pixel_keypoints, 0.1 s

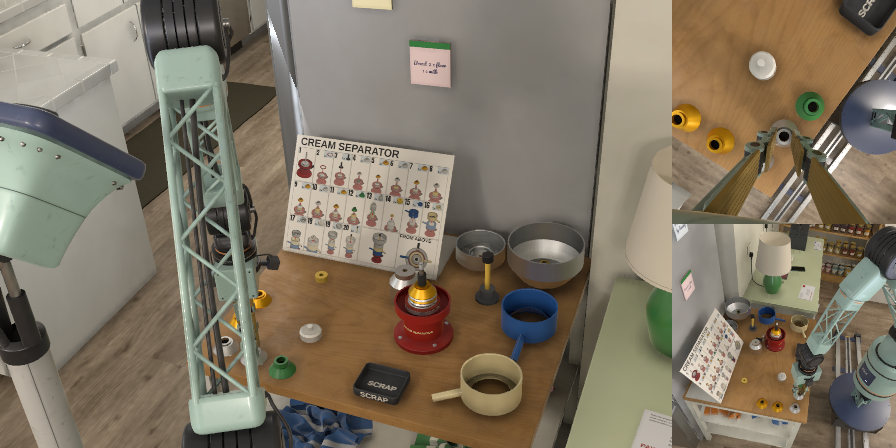R -185 260 1864, 8 84 54, 3 54 -84, 29. Base. Camera 1992, -8 -84 -54

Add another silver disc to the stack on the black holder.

R407597493415654492414672495 B500500500
